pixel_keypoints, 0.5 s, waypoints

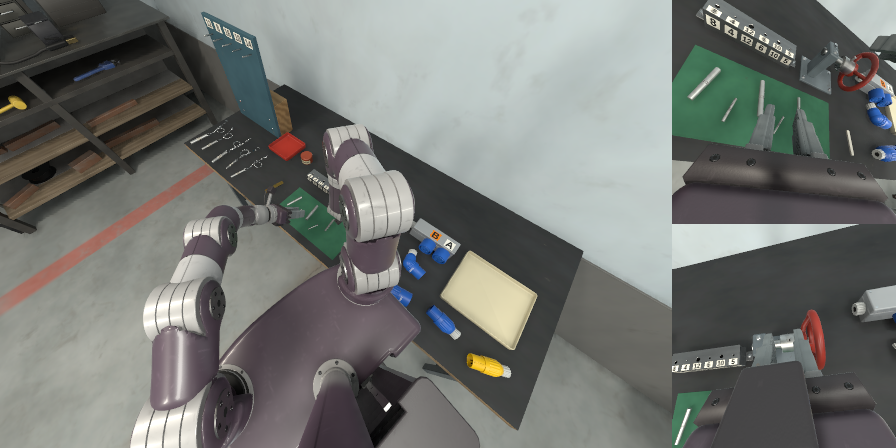R 121 -102 884, 49 -24 84, 77 57 -29, 28. L -153 -49 922, 66 -9 74, 72 37 -59, 28. Camera 1684, 0 -48 -88

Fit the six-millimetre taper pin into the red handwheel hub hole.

R511466425520453435530464433 L437484500466484500459478500
